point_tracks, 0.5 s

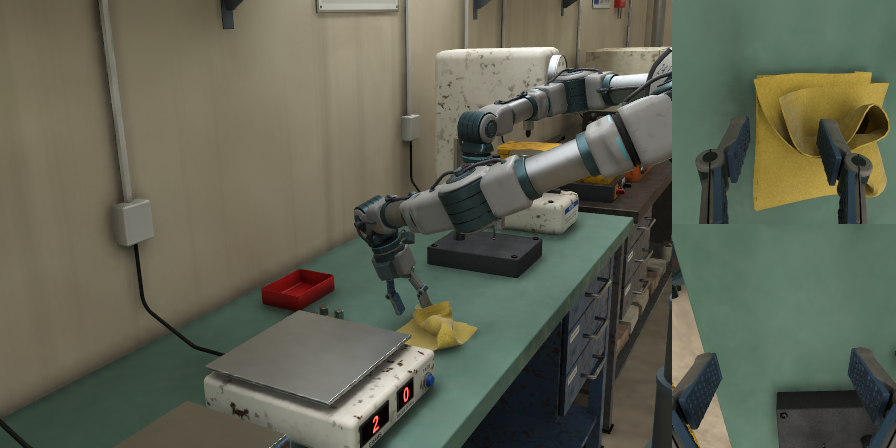R 307 6 1527, 4 96 27, -84 -11 53, 96. L 163 175 1487, 39 88 27, 79 -17 -59, 55. Base. Camera 622, -4 -96 -27
0: (475.9, 172.0, 1.494)
1: (500.8, 228.9, 1.496)
2: (450.6, 222.9, 1.557)
10: (390.7, 256.2, 1.455)
11: (426.6, 303.3, 1.465)
12: (396.8, 306.8, 1.509)
base: (0.000, 0.000, 0.000)

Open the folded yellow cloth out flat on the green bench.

10: (394.1, 234.1, 1.432)
11: (422.0, 285.5, 1.456)
12: (390.9, 283.4, 1.498)
